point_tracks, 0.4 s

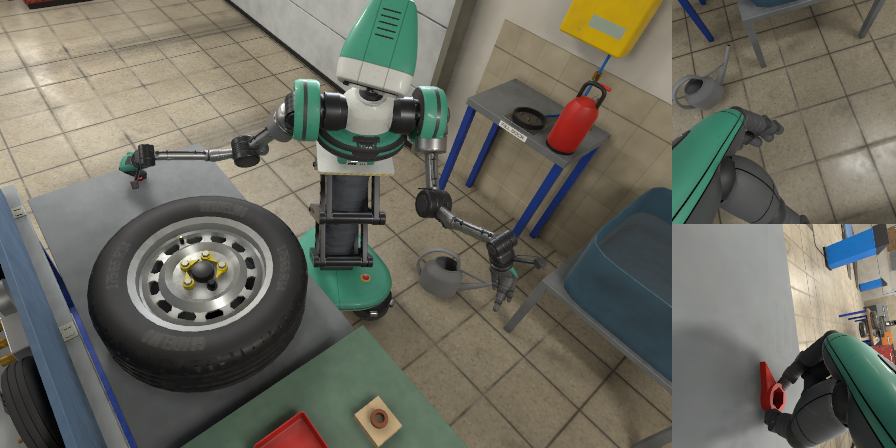R -739 -182 1633, -3 27 96, -98 -20 3, 11, tips 15 27 124, 15 63 125, 7 44 63, -10 42 56, -22 41 51. L 490 233 1288, -14 96 23, -60 10 -80, 96, tips 15 12 123, 21 -106 124, 4 -106 125, -13 -107 122, -28 -104 102. Base. Camera 1185, 11 -66 -74
0: (123.8, 161.5, 1.517)
1: (141.8, 175.3, 1.632)
2: (133.7, 173.7, 1.633)
3: (0.015, 0.027, 0.124)
4: (0.015, 0.063, 0.125)
5: (0.007, 0.044, 0.063)
6: (-0.010, 0.042, 0.056)
7: (-0.022, 0.041, 0.051)
10: (510.5, 263.5, 1.260)
11: (494.9, 306.7, 1.242)
12: (506.4, 297.0, 1.334)
13: (0.015, 0.012, 0.123)
14: (0.021, -0.106, 0.124)
15: (0.004, -0.106, 0.125)
16: (-0.013, -0.107, 0.122)
17: (-0.028, -0.104, 0.102)
base: (0.000, 0.000, 0.000)

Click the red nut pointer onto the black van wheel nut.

0: (123.0, 161.6, 1.520)
1: (143.2, 176.9, 1.631)
2: (139.1, 175.0, 1.635)
3: (0.019, 0.057, 0.112)
4: (0.021, 0.031, 0.110)
5: (0.006, 0.044, 0.063)
6: (-0.011, 0.042, 0.056)
7: (-0.021, 0.041, 0.051)
10: (510.5, 263.5, 1.260)
11: (494.8, 306.7, 1.242)
12: (506.3, 297.0, 1.334)
